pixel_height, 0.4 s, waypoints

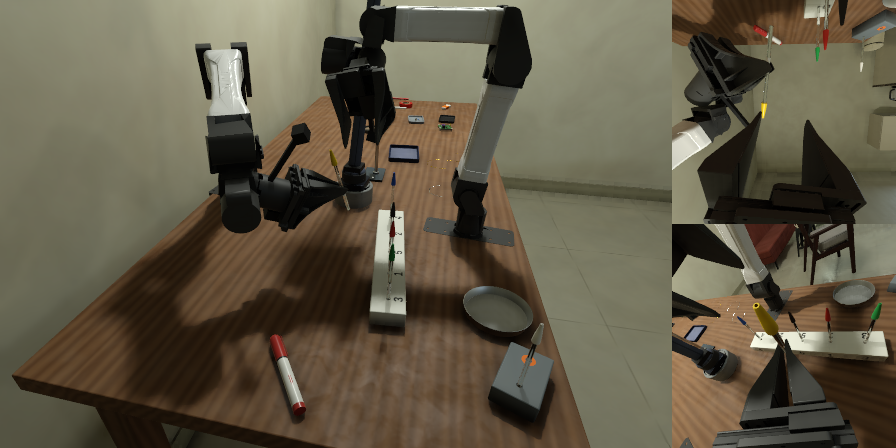R 6 302 622, 88 39 27, 21 19 -96, 4. L 44 229 666, -21 37 -90, 93 -20 -30, 56. Camera 483, 0 52 86, 100 1 0

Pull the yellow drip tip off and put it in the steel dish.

R340188181500500500496 L342131263492508515500
